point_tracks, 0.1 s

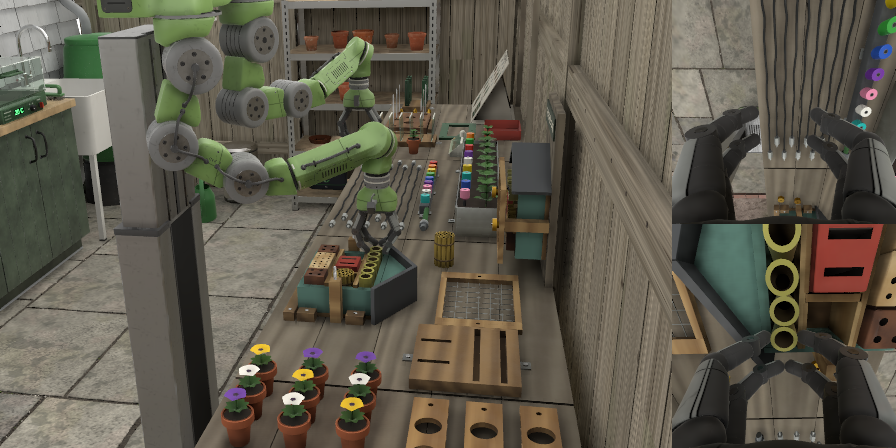R 98 50 1786, 3 93 36, -98 -4 18, 27, tips 19 -21 147, 18 22 146, -18 8 142, -18 -8 142. L 72 -266 2304, 3 94 35, 98 4 -20, 56, tips 18 36 146, 18 -36 146, -18 -36 146, -18 36 146. Base. Camera 771, -3 -94 -35
0: (376.0, 196.3, 1.743)
1: (386.4, 244.7, 1.782)
2: (366.5, 243.7, 1.790)
3: (0.019, -0.021, 0.147)
4: (0.018, 0.022, 0.146)
5: (-0.018, 0.008, 0.142)
6: (-0.018, -0.008, 0.142)
10: (358.0, 96.7, 2.263)
11: (371.1, 136.1, 2.297)
12: (346.4, 135.6, 2.312)
13: (0.018, 0.036, 0.146)
14: (0.018, -0.036, 0.146)
15: (-0.018, -0.036, 0.146)
16: (-0.018, 0.036, 0.146)
base: (0.000, 0.000, 0.000)

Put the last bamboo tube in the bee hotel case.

0: (376.0, 196.2, 1.743)
1: (387.3, 244.7, 1.781)
2: (365.6, 243.7, 1.791)
3: (0.019, -0.023, 0.146)
4: (0.018, 0.025, 0.146)
5: (-0.018, 0.010, 0.142)
6: (-0.018, -0.011, 0.142)
10: (358.0, 96.7, 2.262)
11: (371.1, 136.1, 2.297)
12: (346.3, 135.6, 2.312)
